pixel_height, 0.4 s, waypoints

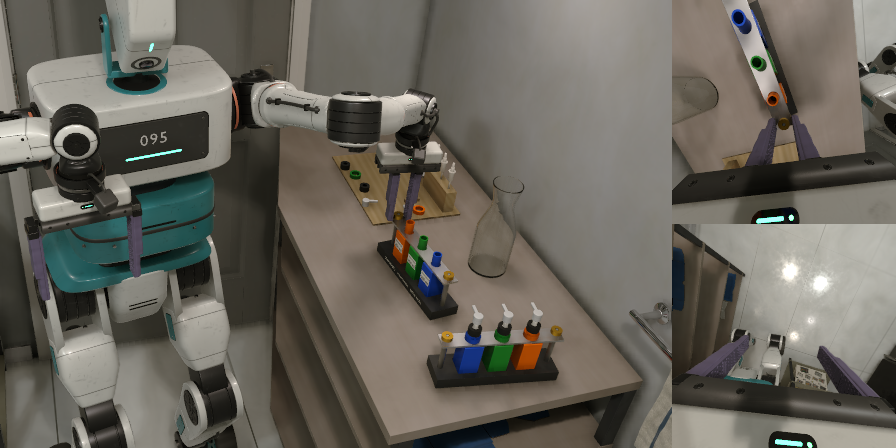R -297 831 956, 0 100 0, -87 0 -49, 128. L 234 982 1417, 0 100 0, -98 0 -21, 30. Base. Camera 1088, 6 58 81, 100 -10 0

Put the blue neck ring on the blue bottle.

R090277257 L398195124500495500509 B500500500
